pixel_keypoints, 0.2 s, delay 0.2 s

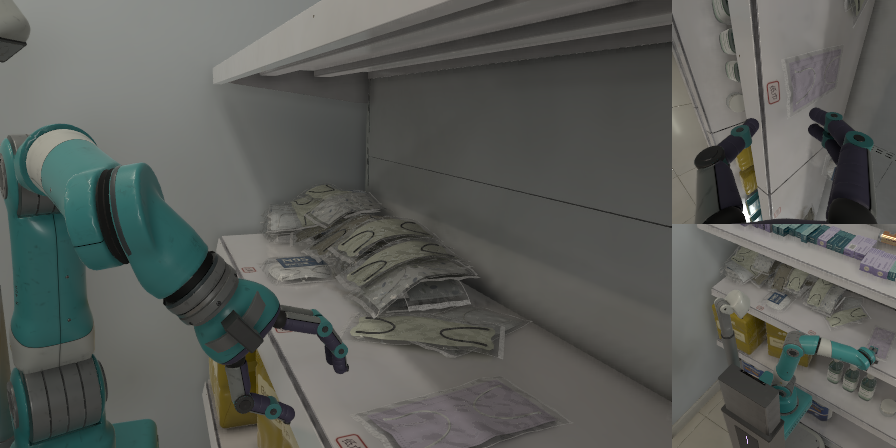R -25 148 526, 62 68 39, 69 -71 13, 51, tips 0 -33 122, 10 32 123, -10 32 123. Camera 330, 1 -98 -20

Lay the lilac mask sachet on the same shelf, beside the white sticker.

done
